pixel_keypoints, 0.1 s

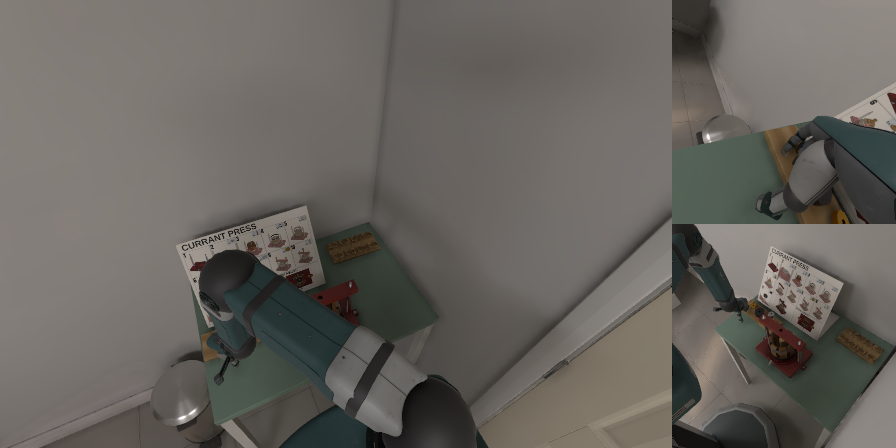R -335 400 984, 1 69 72, -82 -41 40, 48, tips 16 4 124, 14 90 125, 6 43 74. Base. Camera 1014, 0 -69 -72

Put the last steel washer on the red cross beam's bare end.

R375670499394707497377686501t500500500i501500500m501500500 B500500500
